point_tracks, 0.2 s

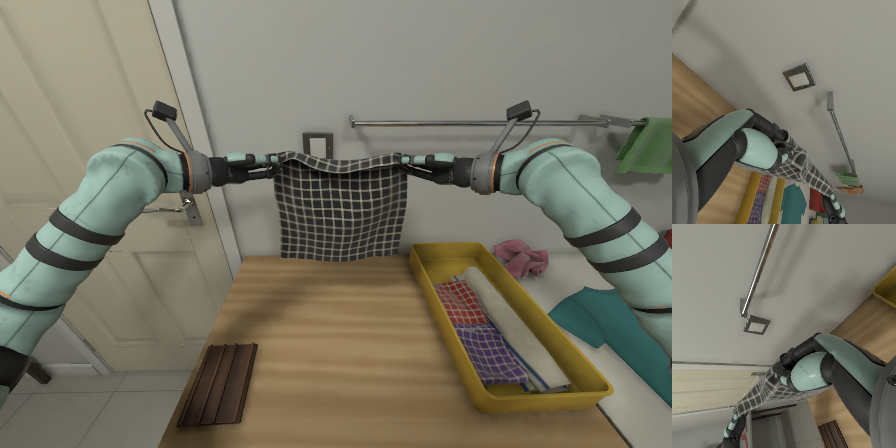R 119 -112 431, -97 -24 6, 3 10 99, 0, tips 13 43 101, 19 45 106, 7 46 107. L -105 -114 435, 97 -24 5, 3 -9 -100, 0, tips 13 -41 101, 18 -46 105, 3 -41 102. Base. Head 0 24. Camera 580, 0 -85 -53
0: (470.3, 174.9, 0.424)
1: (403.6, 157.3, 0.421)
2: (400.9, 161.3, 0.441)
3: (0.013, 0.043, 0.101)
4: (0.019, 0.045, 0.106)
5: (0.007, 0.046, 0.107)
10: (208.5, 174.2, 0.428)
11: (274.6, 156.9, 0.425)
12: (277.0, 160.8, 0.445)
13: (0.013, -0.041, 0.101)
14: (0.018, -0.046, 0.105)
15: (0.003, -0.041, 0.102)
base: (0.000, 0.000, 0.000)
head: (-0.001, 0.420)

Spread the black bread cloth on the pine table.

0: (472.1, 175.1, 0.423)
1: (405.3, 157.3, 0.420)
2: (402.5, 161.3, 0.439)
3: (0.017, 0.066, 0.086)
4: (0.016, 0.023, 0.094)
5: (0.004, 0.035, 0.099)
10: (209.3, 173.8, 0.427)
11: (275.7, 156.6, 0.423)
12: (278.0, 160.6, 0.443)
13: (0.017, -0.064, 0.087)
14: (0.016, -0.026, 0.094)
15: (0.004, -0.036, 0.099)
